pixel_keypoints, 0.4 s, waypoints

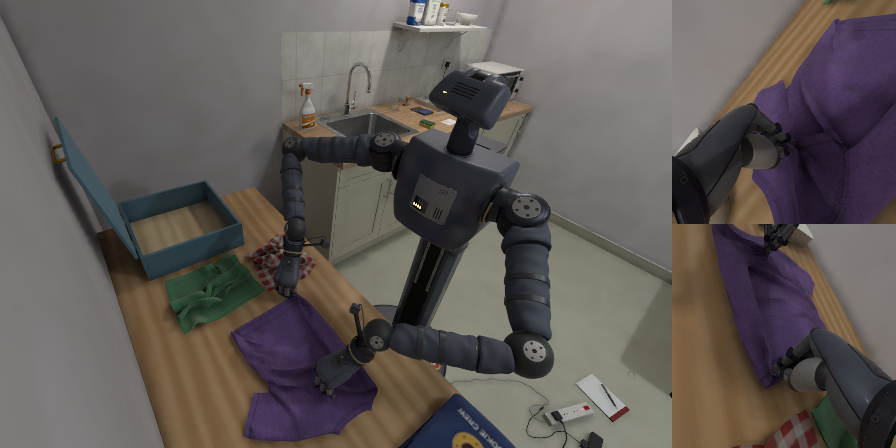R -146 235 1065, -9 78 62, -13 61 -78, 0, tips 14 49 122, 22 50 126, 5 48 125, -13 47 122, -28 49 109. L -21 415 840, -9 78 61, 95 -12 29, 0, tips 12 -46 123, 23 -52 126, 4 -52 126, -13 -46 122, -28 -49 110. Base. Camera 1690, 9 -78 -62

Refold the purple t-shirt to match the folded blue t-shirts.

R455568499t508536476i496475486m500487493r500500500l500501500 L492701499492735499485738499t509462475i495526486m501514492r500499500l500500500 B500500500
